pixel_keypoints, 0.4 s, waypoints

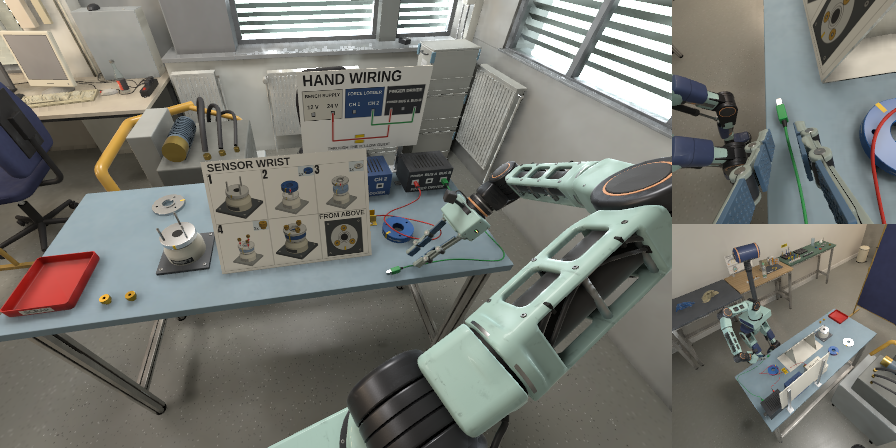R 219 83 784, -65 65 40, -28 -69 67, 28. Base. Camera 667, 0 -71 -70

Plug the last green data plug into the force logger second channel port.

R615512489580559503573541490 B500500500
